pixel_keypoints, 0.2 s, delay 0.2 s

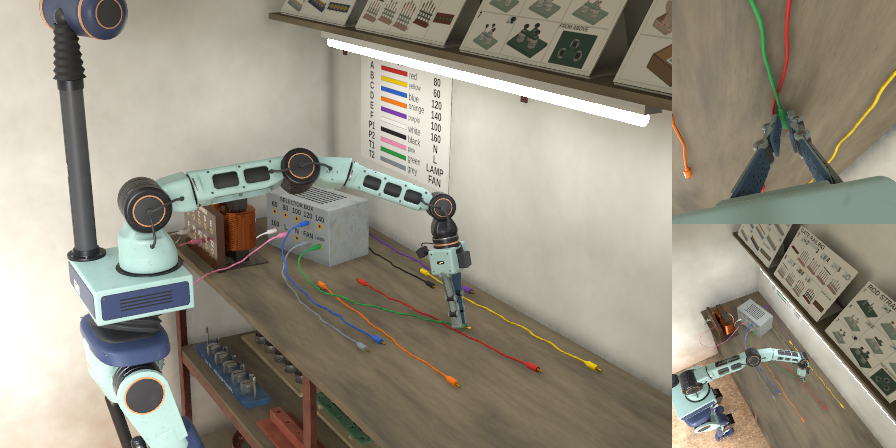R 298 230 2295, 17 97 14, 50 -21 84, 13. Base. Camera 966, -1 -95 -31

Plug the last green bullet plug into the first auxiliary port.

R613565500619638503622634498 B500500500
